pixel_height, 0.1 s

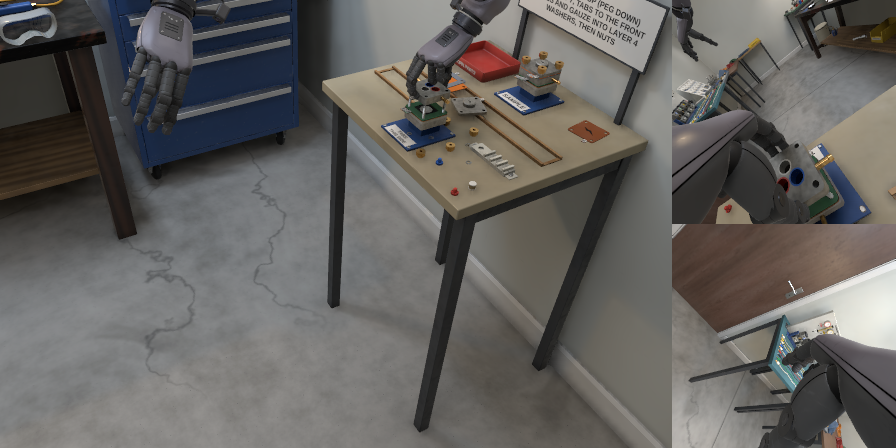R -254 506 825, -43 87 -24, 33 -10 -94, 96, tips 15 -12 123, 26 105 124, 5 106 125, -16 106 122, -40 102 103. L 220 686 1227, -2 100 0, 87 2 49, 64, tips 16 -6 125, 24 -85 125, 5 -85 125, -12 -43 55, -28 -40 51. Base. Camera 797, 2 66 75, 100 -3 0

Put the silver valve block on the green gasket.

R155106291 L428087109500500500485t503470496i499517499m500514498r500500500l500501501 B500500500
